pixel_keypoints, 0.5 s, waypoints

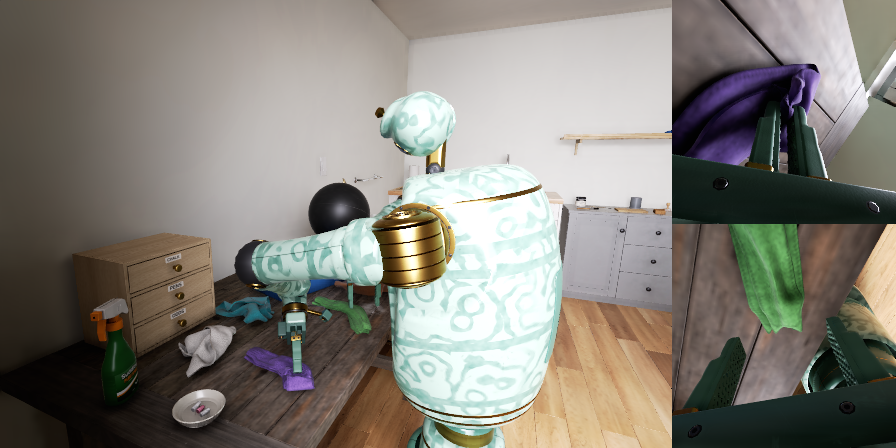R 85 237 1118, 2 98 20, 99 -5 15, 70. L -92 346 885, 10 83 -54, 9 -55 -83, 8. Base. Camera 539, 0 -98 -19

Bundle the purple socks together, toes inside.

R527559500 L459639499461709493461715505 B500500500
